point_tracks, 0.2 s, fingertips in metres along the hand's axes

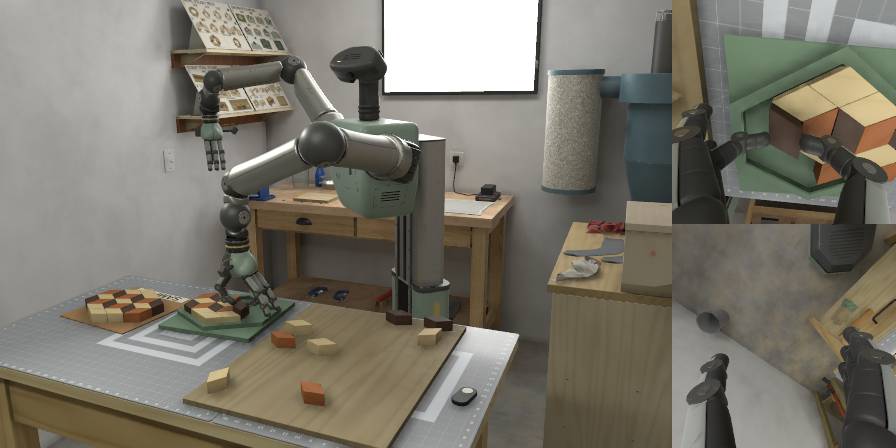R -442 -218 2215, 2 97 23, 33 21 -92, 126, tips 0 -75 145, 23 74 147, 0 74 147, -23 74 147. L -239 207 1550, 3 97 22, -93 -6 37, 29, tips 0 25 129, 23 -84 142, 0 -22 131, -23 -87 141. Base. Camera 1570, -2 -97 -23
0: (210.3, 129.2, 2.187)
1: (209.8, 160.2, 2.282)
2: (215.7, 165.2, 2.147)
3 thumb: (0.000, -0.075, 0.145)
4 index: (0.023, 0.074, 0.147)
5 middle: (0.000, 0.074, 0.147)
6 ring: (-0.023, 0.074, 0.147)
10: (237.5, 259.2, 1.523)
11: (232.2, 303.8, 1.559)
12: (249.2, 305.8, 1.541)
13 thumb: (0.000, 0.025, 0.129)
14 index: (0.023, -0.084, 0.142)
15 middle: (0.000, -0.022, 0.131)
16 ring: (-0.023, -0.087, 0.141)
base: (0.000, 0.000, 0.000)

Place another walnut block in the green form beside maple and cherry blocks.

0: (210.4, 129.1, 2.186)
1: (209.9, 160.2, 2.282)
2: (215.8, 165.1, 2.147)
10: (237.5, 261.8, 1.524)
11: (234.7, 306.6, 1.557)
12: (246.4, 308.1, 1.545)
13 thumb: (0.000, 0.022, 0.128)
14 index: (0.023, -0.085, 0.142)
15 middle: (0.000, -0.017, 0.129)
16 ring: (-0.023, -0.086, 0.141)
base: (0.000, 0.000, -0.001)
